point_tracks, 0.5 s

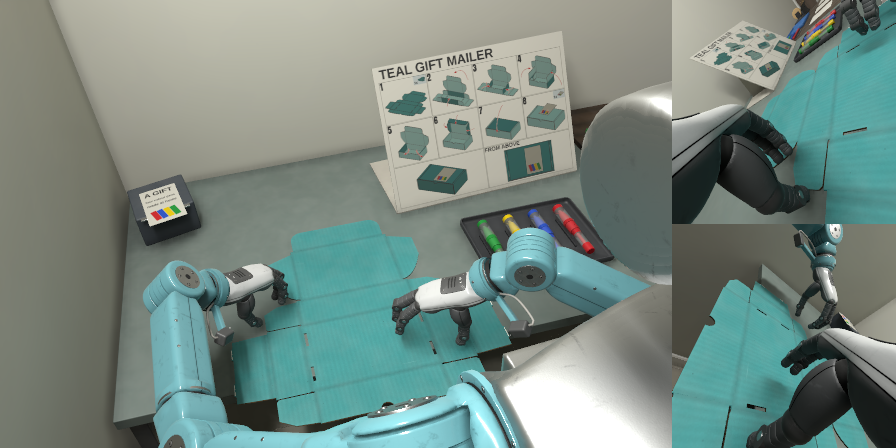R 154 177 948, -6 71 70, -97 -20 12, 84, tips 15 -3 124, 21 96 125, 4 96 125. L -119 149 1022, 19 60 77, -62 69 -38, 40, tips 15 -19 124, 21 -74 125, 4 -74 125. Base. Camera 1666, -7 -74 -67
0: (443.7, 284.7, 0.864)
1: (461.2, 338.3, 0.942)
2: (398.1, 324.2, 0.955)
3: (0.015, -0.003, 0.124)
4: (0.021, 0.096, 0.125)
5: (0.004, 0.096, 0.125)
10: (245.9, 271.0, 0.929)
11: (255.7, 320.6, 1.010)
12: (278.5, 295.3, 1.033)
13: (0.015, -0.019, 0.124)
14: (0.021, -0.074, 0.125)
15: (0.004, -0.074, 0.125)
base: (0.000, 0.000, 0.000)

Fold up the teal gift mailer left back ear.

0: (384.2, 273.6, 0.901)
1: (418.4, 320.0, 0.977)
2: (356.8, 323.8, 0.985)
10: (250.9, 266.0, 0.943)
11: (253.8, 318.4, 1.019)
12: (283.7, 301.1, 1.035)
